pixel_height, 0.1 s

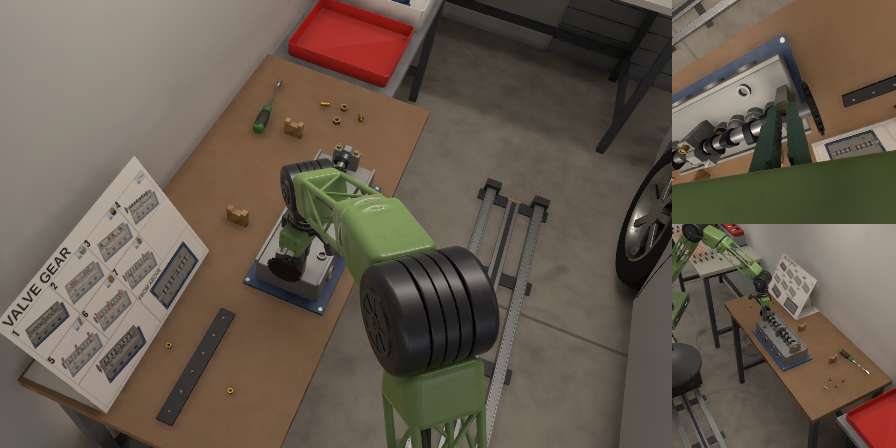R 38 1060 671, 0 100 0, -52 0 -85, 9. Base. Camera 1205, 9 81 58, 99 -11 0

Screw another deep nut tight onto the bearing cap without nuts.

R301256146500540500491 B500500500
